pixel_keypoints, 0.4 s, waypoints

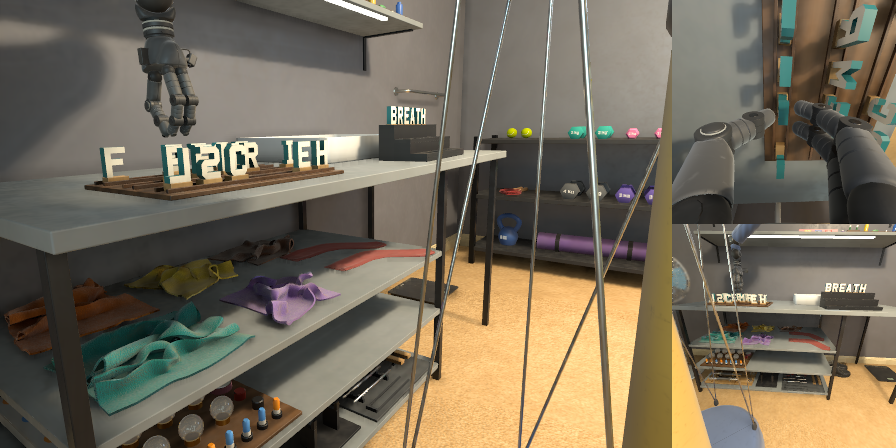R -350 -209 948, 7 98 19, 80 5 -60, 23, tips 0 -23 176, 15 22 178, -15 23 178. Base. Camera 906, -2 -98 -21

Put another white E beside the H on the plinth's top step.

R327270498329359496339358501t500500500i500500500m500500500 B500500500
